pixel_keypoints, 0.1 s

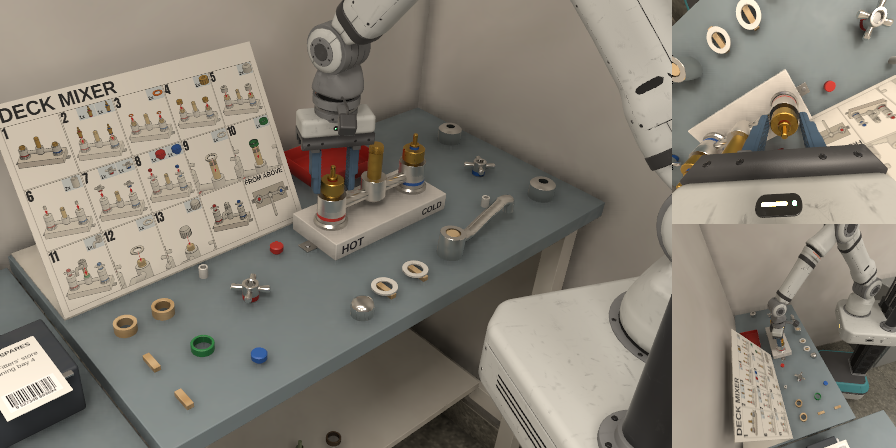R -5 -64 1191, -4 83 56, -97 11 -23, 43. Camera 725, 4 -82 -57

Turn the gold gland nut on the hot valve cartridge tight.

R499333500511434499480439501
